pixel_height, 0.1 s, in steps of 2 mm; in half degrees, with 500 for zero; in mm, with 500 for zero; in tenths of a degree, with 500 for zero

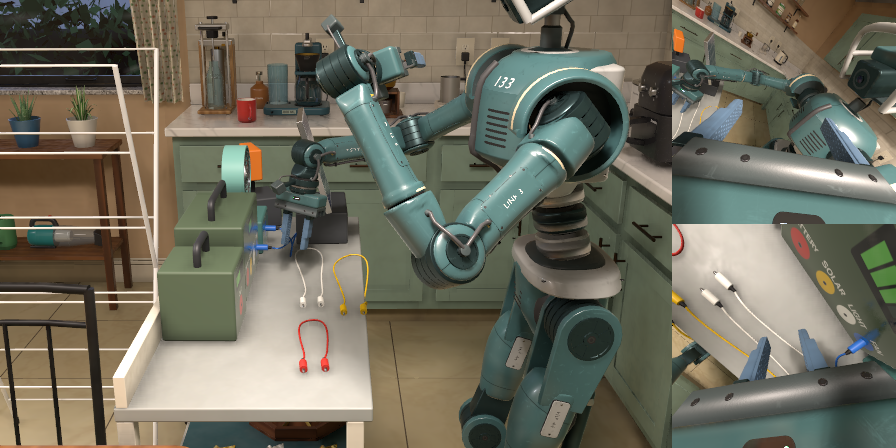R -99 592 1654, -16 98 -11, -89 -9 45, 41. L 84 159 1273, 36 13 92, 88 -38 -29, 110. Base. Camera 1494, 0 31 95, 100 0 0

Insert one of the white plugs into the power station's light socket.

R297256443485472495500 B500500500
